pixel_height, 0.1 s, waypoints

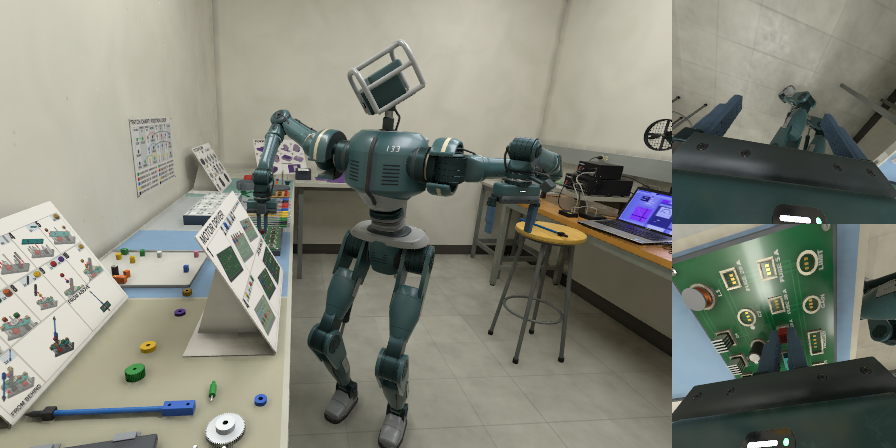R -269 453 1369, -1 100 0, 99 1 11, 11. L 479 276 941, -1 100 0, -98 -1 -20, 110. Base. Camera 500, 1 29 96, 100 -5 0

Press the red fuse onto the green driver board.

R261230043500500499515 L507227224 B500500500
